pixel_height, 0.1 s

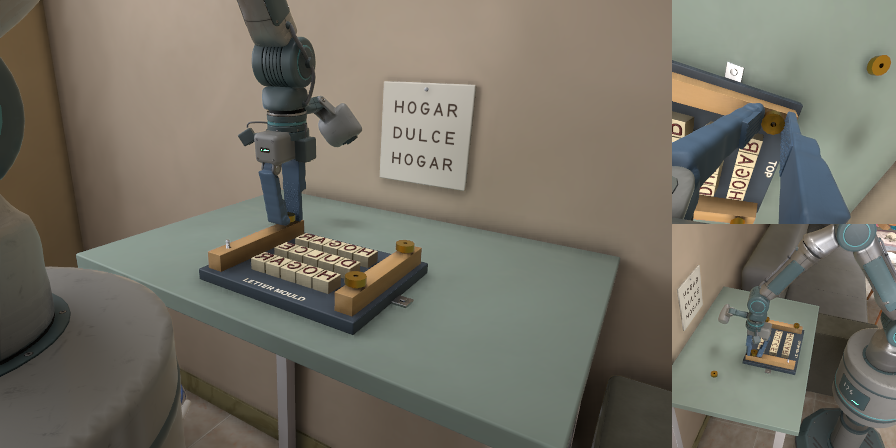R -72 253 795, 3 100 7, 51 -7 85, 26. Base. Camera 311, 1 32 95, 100 -2 0

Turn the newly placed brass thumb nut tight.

R292213058500523500489 B500500500
